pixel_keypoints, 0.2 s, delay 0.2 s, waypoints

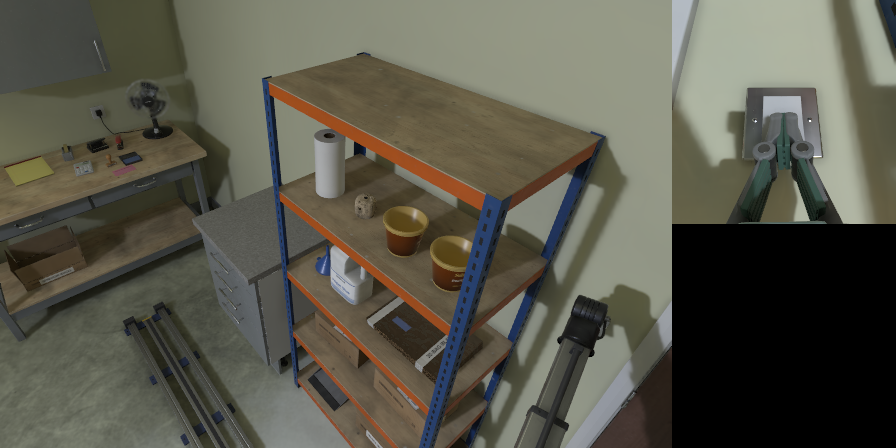R 750 299 1270, 47 33 82, -69 -45 57, 0. Base. Camera 1386, 0 -79 -62

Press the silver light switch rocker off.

R752636506754647506747642506 B500500500
